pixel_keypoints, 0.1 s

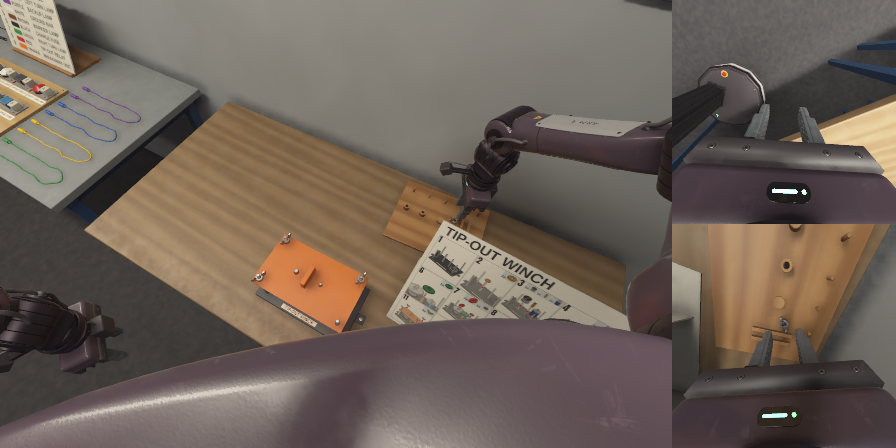R 344 -42 813, 0 50 87, 15 -86 49, 33. L -451 247 611, 0 50 87, -48 -76 44, 41. Base. Head -10 60. Camera 1614, 0 -50 -87

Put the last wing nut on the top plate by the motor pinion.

R638444530621495526620471526 L237662500 B500500500
